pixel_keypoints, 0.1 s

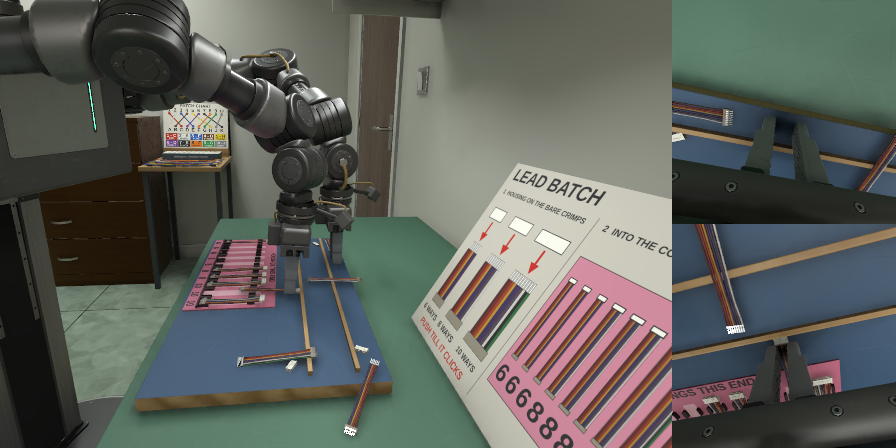R -83 109 707, -12 96 27, 14 28 -95, 9. L 0 70 857, -1 96 28, 13 28 -95, 20. Camera 339, 2 -96 -28

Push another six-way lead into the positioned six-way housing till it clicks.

R465493501460585496460592508 L498477505498561508497553501
